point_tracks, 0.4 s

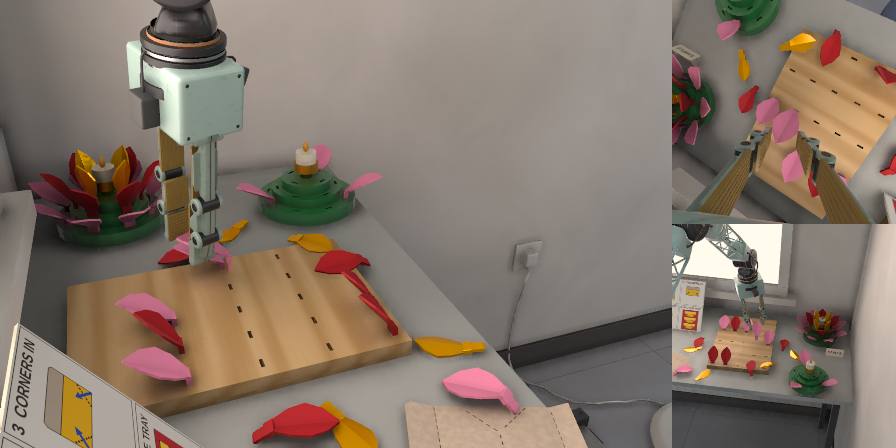R -190 12 807, -11 82 57, 65 49 -58, 49. Base. Camera 506, 0 -89 -46
0: (186.2, 150.7, 0.739)
1: (175.0, 219.2, 0.827)
2: (202.5, 245.9, 0.787)
base: (0.000, 0.000, 0.000)

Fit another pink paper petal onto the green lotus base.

0: (193.7, 111.4, 0.787)
1: (187.3, 183.1, 0.874)
2: (209.2, 205.2, 0.828)
